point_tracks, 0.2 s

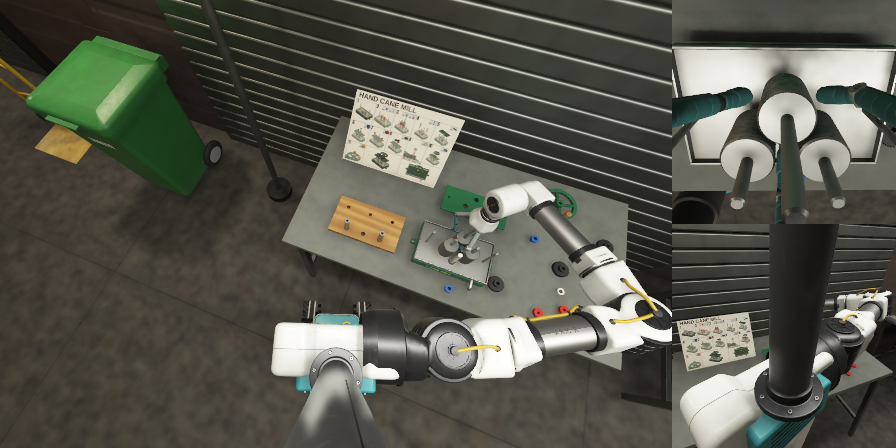R 459 46 1062, 3 37 93, 63 71 -30, 65, tips 0 -38 199, 34 20 200, -33 20 199. Base. Camera 1146, -1 -36 -93
0: (477.2, 223.6, 0.951)
1: (454.2, 227.4, 1.075)
2: (472.3, 244.6, 1.050)
3: (0.000, -0.038, 0.199)
4: (0.034, 0.020, 0.200)
5: (-0.033, 0.020, 0.199)
base: (0.000, 0.000, 0.000)

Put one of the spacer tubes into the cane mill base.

0: (484.9, 217.4, 0.902)
1: (459.9, 222.2, 1.026)
2: (479.0, 240.0, 1.001)
4: (0.033, 0.019, 0.200)
5: (-0.034, 0.020, 0.199)
